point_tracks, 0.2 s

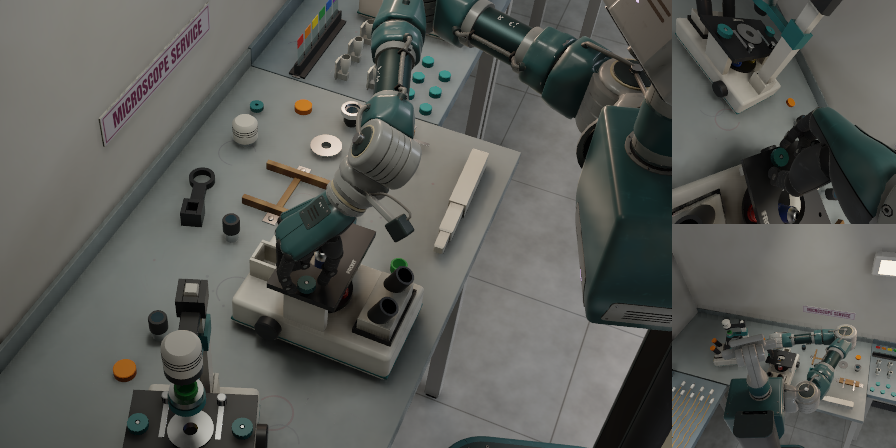R -39 79 1337, -4 67 74, -94 23 -26, 17, tips 16 24 124, 15 69 126, 6 44 71, -10 40 65, -21 40 59. Base. Camera 1186, 5 -68 -73
0: (307.9, 221.3, 1.248)
1: (319.1, 277.1, 1.342)
2: (293.3, 283.9, 1.332)
3: (0.016, 0.024, 0.124)
4: (0.015, 0.069, 0.126)
5: (0.006, 0.044, 0.071)
6: (-0.010, 0.040, 0.065)
7: (-0.021, 0.040, 0.059)
base: (0.000, 0.000, 0.000)

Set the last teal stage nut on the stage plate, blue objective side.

0: (308.0, 215.4, 1.241)
1: (320.2, 271.7, 1.334)
2: (292.1, 279.0, 1.324)
3: (0.016, 0.023, 0.124)
4: (0.015, 0.070, 0.126)
5: (0.006, 0.044, 0.073)
6: (-0.009, 0.040, 0.067)
